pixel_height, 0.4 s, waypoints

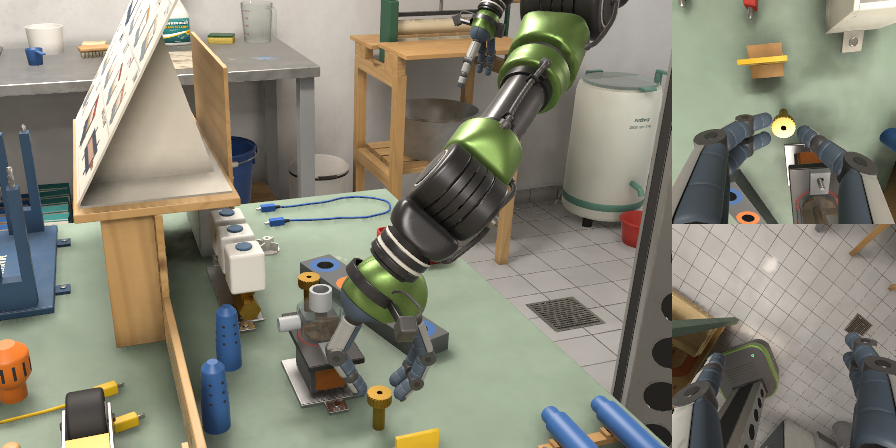R 332 376 1798, -13 99 11, 51 -3 86, 126, tips 0 -75 146, 12 74 147, -12 74 147. L 51 488 696, -1 100 2, -99 -1 -14, 27, tips 0 23 145, 12 -22 147, -12 -21 146. Base. Camera 548, 0 39 92, 100 -1 0

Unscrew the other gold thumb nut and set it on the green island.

R473074172500500500500 L361302141499492499502t500501501i500499500m500499501 B500500500
